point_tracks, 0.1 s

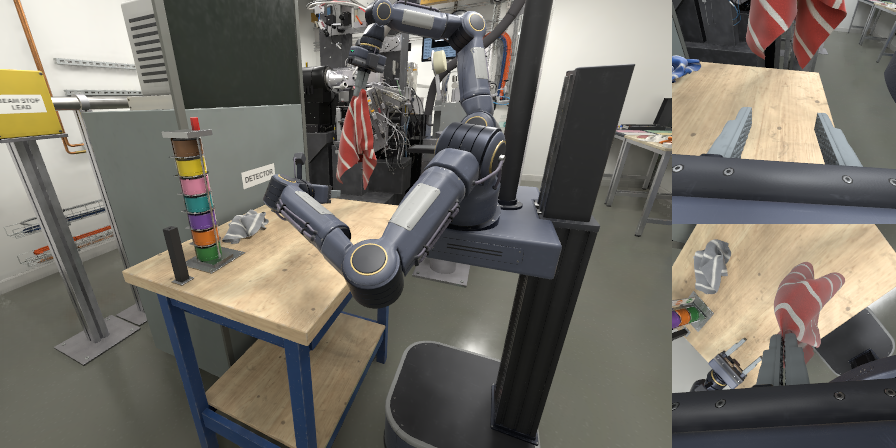R 73 -423 997, -24 90 36, 87 4 49, 2. L -30 -92 913, 43 -9 90, 90 13 -42, 63. Base. Camera 1247, -3 -93 -37
0: (368.0, 50.9, 0.954)
1: (354.5, 91.0, 0.992)
2: (360.4, 92.7, 1.003)
10: (303.7, 192.0, 0.805)
11: (337.6, 193.1, 0.895)
12: (312.8, 190.5, 0.930)
base: (0.000, 0.000, 0.000)

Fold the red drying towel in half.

0: (368.2, 49.6, 0.949)
1: (353.6, 89.6, 0.991)
2: (360.3, 91.6, 1.000)
10: (303.6, 193.8, 0.808)
11: (337.6, 193.5, 0.897)
12: (312.8, 191.0, 0.932)
